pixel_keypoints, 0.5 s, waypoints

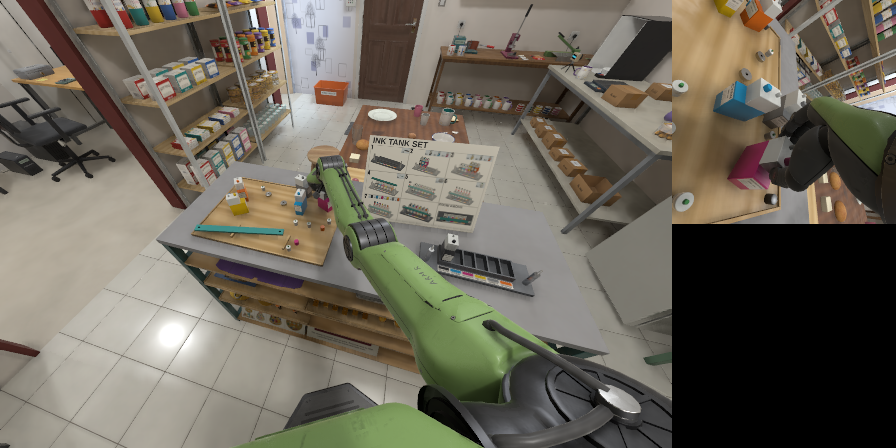R -49 -122 851, 27 40 87, -73 -51 46, 35, tips 16 24 124, 23 74 125, 6 74 124, -10 41 63. Base. Camera 643, 0 -66 -75

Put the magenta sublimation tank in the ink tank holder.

R474410469489445477482438469t502524493i499486498m500487497r500501494 B500500500
